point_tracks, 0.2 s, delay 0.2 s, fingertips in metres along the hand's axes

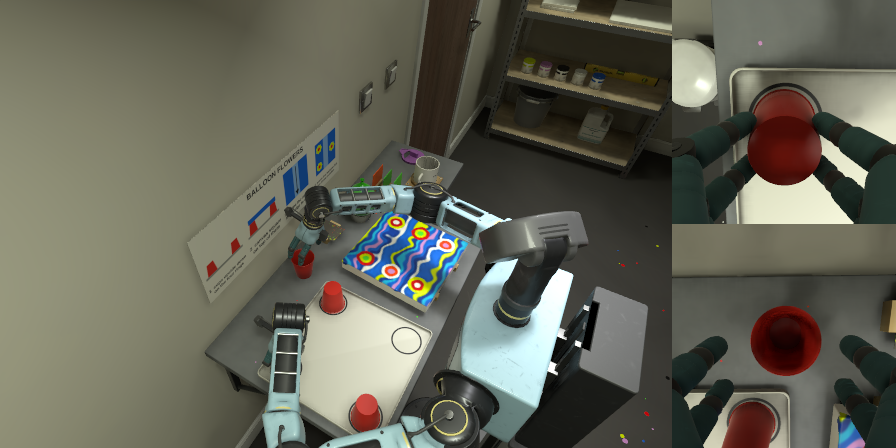R -93 73 1276, -22 58 78, 52 -61 60, 80, tips 19 -48 131, 19 48 131, -19 48 131, -19 -48 131. L -134 343 1093, -14 62 77, 52 -62 60, 38, tips 19 27 130, 19 -27 131, -19 -27 131, -19 27 131. Base. Camera 1095, -1 -70 -71
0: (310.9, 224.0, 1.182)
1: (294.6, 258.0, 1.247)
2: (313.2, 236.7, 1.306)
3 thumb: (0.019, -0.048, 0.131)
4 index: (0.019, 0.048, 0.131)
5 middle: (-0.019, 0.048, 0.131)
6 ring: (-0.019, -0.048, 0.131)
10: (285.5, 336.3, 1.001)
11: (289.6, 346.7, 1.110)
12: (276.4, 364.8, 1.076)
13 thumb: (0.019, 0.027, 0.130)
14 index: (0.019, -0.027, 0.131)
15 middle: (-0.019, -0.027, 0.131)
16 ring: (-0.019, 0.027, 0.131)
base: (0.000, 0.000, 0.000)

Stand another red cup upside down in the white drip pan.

0: (309.6, 226.3, 1.192)
1: (293.7, 259.7, 1.257)
2: (311.9, 238.9, 1.315)
3 thumb: (0.019, -0.047, 0.131)
4 index: (0.019, 0.047, 0.131)
5 middle: (-0.019, 0.047, 0.131)
6 ring: (-0.019, -0.047, 0.131)
10: (285.5, 336.3, 1.001)
11: (288.0, 349.0, 1.107)
12: (278.1, 362.4, 1.081)
13 thumb: (0.019, 0.026, 0.131)
14 index: (0.019, -0.025, 0.131)
15 middle: (-0.019, -0.025, 0.131)
16 ring: (-0.019, 0.024, 0.131)
